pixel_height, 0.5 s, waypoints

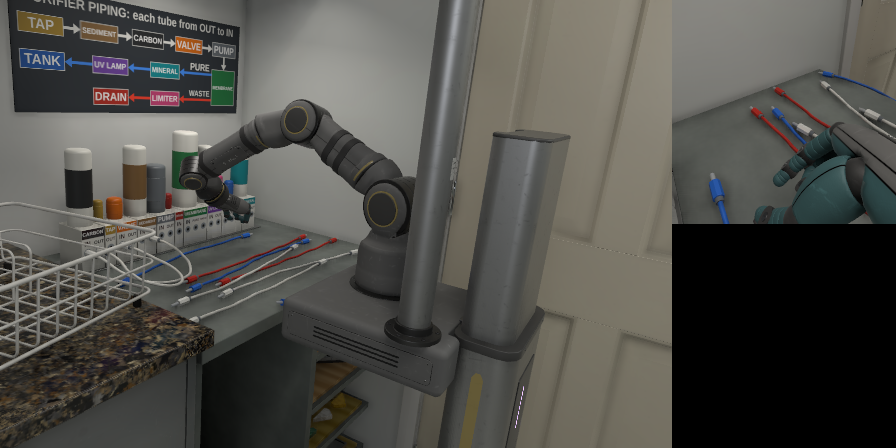R -232 366 1345, -16 70 70, 99 16 6, 12, tips 12 22 104, 13 56 106, 5 37 63. Base. Camera 447, 2 26 97, 100 -9 0

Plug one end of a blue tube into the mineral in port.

R235218081500500500501t500500500i500500500m500499499 B507471500
